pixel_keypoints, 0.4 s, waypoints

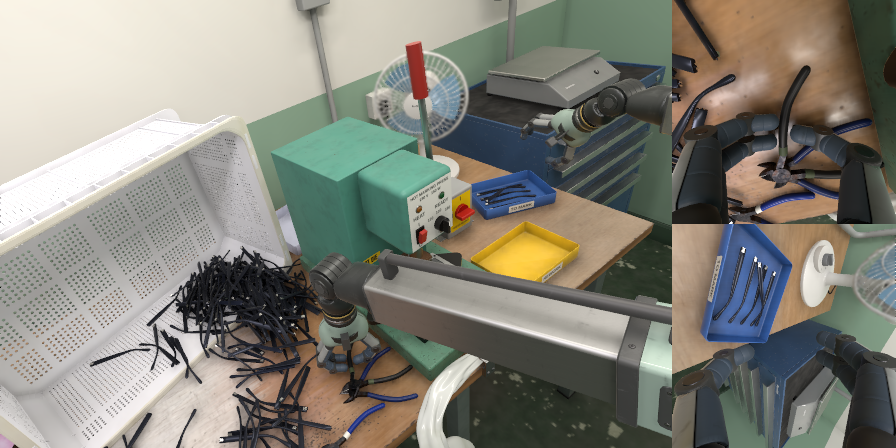R 512 -194 1016, -16 20 97, -60 -79 6, 67, tips 0 -42 142, 12 43 145, -12 43 144. L 29 279 803, 14 79 59, 98 -19 2, 11, tips 0 15 130, 12 -13 130, -12 -14 130. Camera 1450, -19 -80 -57

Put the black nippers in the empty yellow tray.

R742351486718401490694356487t500497502i500500501m500500501 L506649500518706500509708500t500494499i500507500m500507500
